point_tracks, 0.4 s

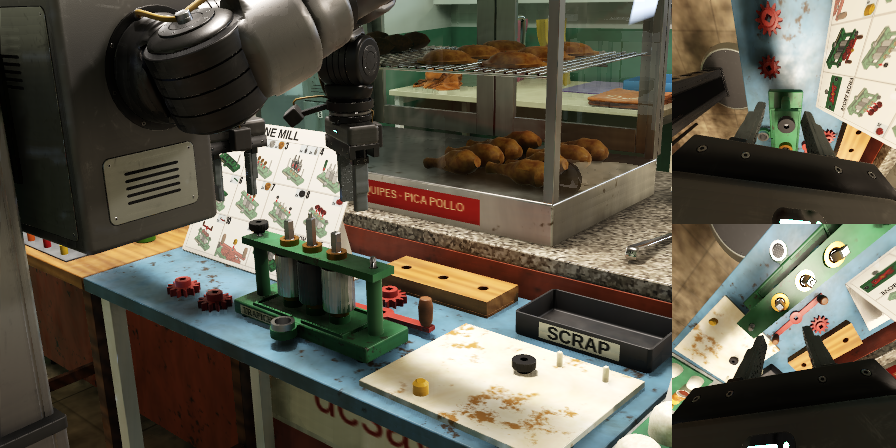R 27 -40 1231, 5 95 30, -33 -27 91, 51. L -173 -57 1382, 4 95 30, 83 -20 51, 51. Base. Camera 557, -5 -95 -30
0: (349.4, 119.4, 1.195)
1: (360.8, 202.9, 1.199)
2: (344.8, 191.7, 1.263)
10: (229.0, 120.3, 1.346)
11: (252.9, 185.9, 1.400)
12: (215.8, 193.2, 1.364)
base: (0.000, 0.000, 0.000)

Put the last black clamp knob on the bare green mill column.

0: (406.1, 149.4, 1.152)
1: (428.7, 232.8, 1.166)
2: (387.9, 225.7, 1.208)
10: (249.9, 132.0, 1.322)
11: (274.0, 198.6, 1.375)
12: (236.1, 206.0, 1.340)
